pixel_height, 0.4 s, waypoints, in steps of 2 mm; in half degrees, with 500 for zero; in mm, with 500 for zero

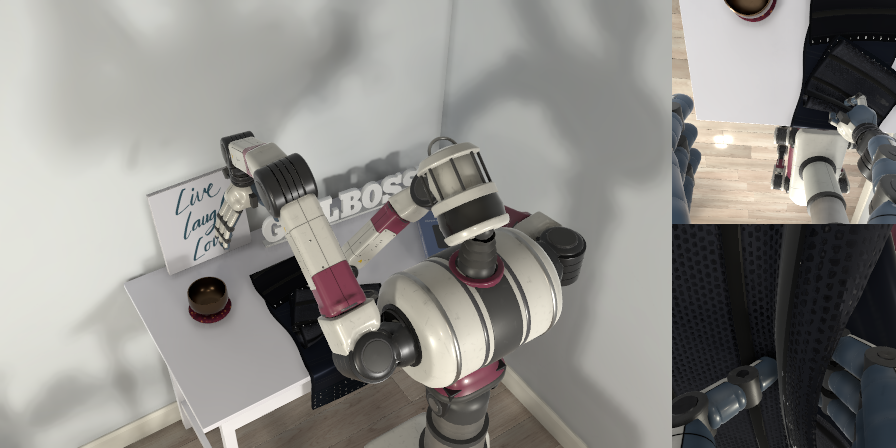R -9 1590 1355, -1 100 4, 13 4 -99, 11, tips 0 -12 139, 23 16 144, 0 16 143, -23 16 144. L -230 1217 1347, 0 100 0, 85 0 52, 126, tips 0 76 145, 23 -74 147, 0 -74 147, -23 -74 147. Camera 2370, -1 67 74, 100 2 0

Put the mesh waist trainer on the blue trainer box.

R341322390500500500489t500512497i500490499m500490499r500489499 L249226576
